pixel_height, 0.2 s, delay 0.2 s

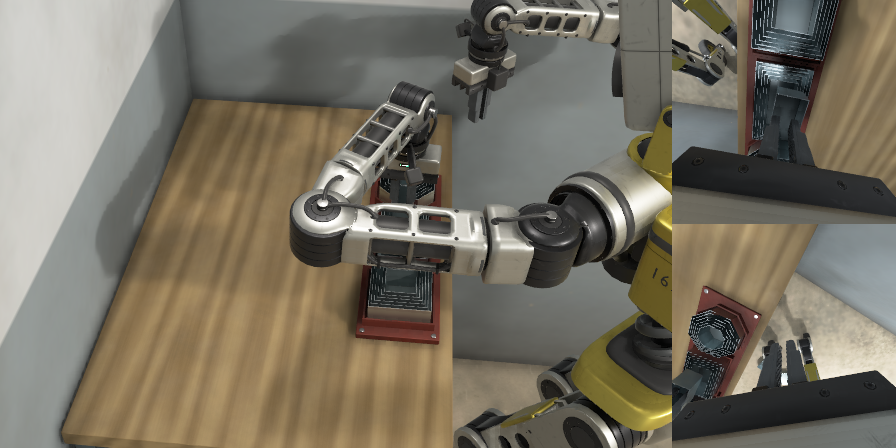R 271 912 1293, 0 100 0, 81 0 59, 9. L 120 955 1083, -1 100 1, -99 -1 17, 13. Base. Camera 1065, 0 68 73, 100 -1 0

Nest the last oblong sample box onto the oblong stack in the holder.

R476112153500500500501 L405204110500492499511 B500500500
